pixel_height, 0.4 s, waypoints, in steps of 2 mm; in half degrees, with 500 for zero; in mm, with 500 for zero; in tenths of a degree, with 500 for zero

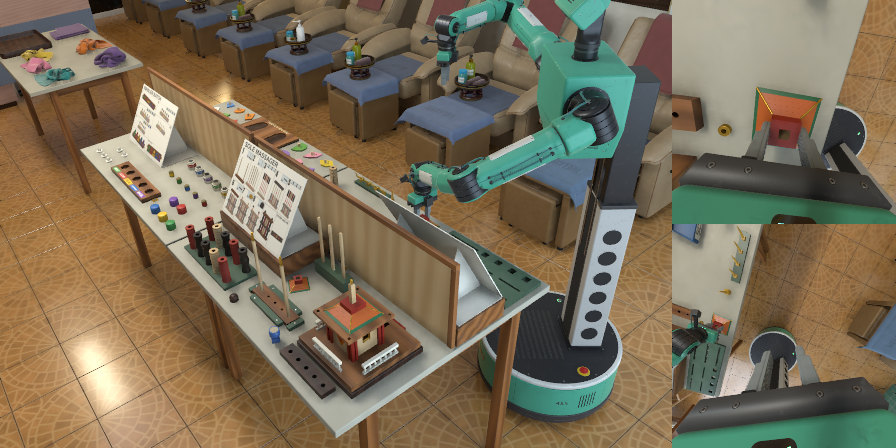R 367 885 2223, 0 100 0, 37 0 93, 34. L 246 1309 1896, 1 100 0, 83 0 56, 39. Base. Camera 2166, -4 57 82, 100 7 0

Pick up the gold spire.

R428107594500500500520 L423192491500497500492
